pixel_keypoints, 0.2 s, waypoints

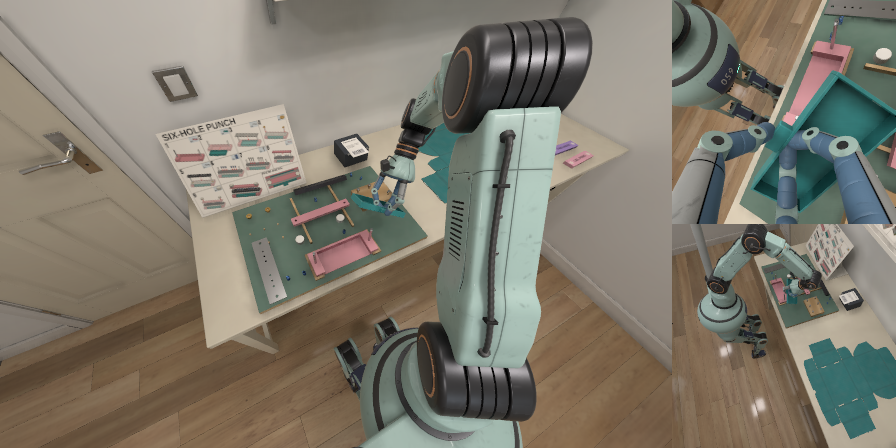R 141 -45 650, -29 91 31, -33 -39 86, 11, tips 0 -19 147, 6 9 143, -7 9 143. Base. Head -26 56. Camera 1469, 0 -56 -83

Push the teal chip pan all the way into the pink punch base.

R545431442539494487536490471t500518492i490488492m509489493 B500500500
